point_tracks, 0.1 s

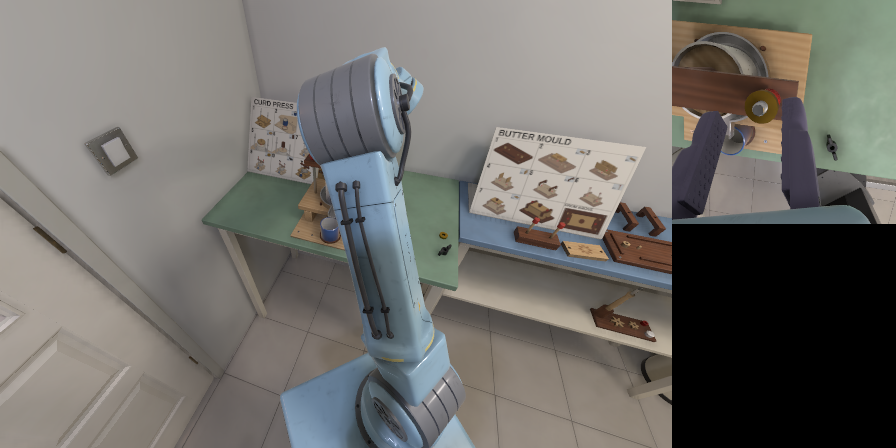R 131 -221 736, 1 24 97, 100 1 -1, 39. Base. Head -23 46. Camera 676, 0 -70 -72
0: (390.2, 116.3, 0.619)
1: (371.3, 143.6, 0.736)
2: (392.6, 143.7, 0.735)
base: (0.000, 0.000, 0.000)
head: (-0.402, 0.801)

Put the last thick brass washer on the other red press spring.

0: (409.8, 119.6, 0.613)
1: (388.2, 146.6, 0.730)
2: (409.7, 147.4, 0.728)
